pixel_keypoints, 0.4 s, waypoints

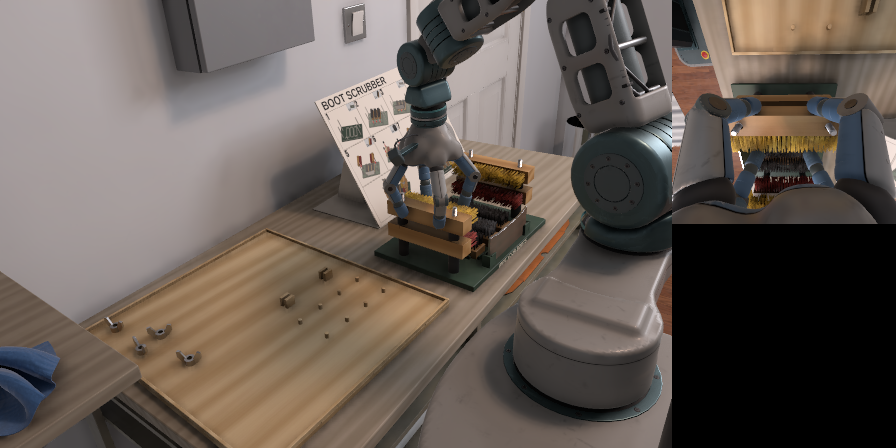R 174 -34 1002, 13 85 51, -6 -50 86, 88, tips 0 -53 157, 53 0 157, 0 54 157, -55 0 157. Base. Camera 584, -8 -88 -47

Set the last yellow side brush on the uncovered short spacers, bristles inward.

R592378500602496490588446508t500488500i511500500m500511500r489500500
